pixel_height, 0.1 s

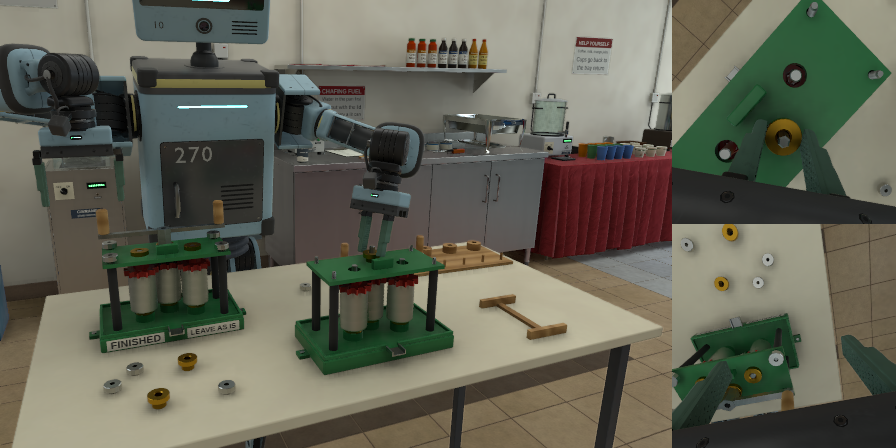R -445 213 931, 0 100 0, -92 1 -39, 110. L 78 338 1035, -15 96 -21, -80 1 60, 34. Base. Camera 540, 0 27 96, 100 -1 0

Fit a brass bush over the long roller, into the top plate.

R083196327 L371253191501500500466 B500500500
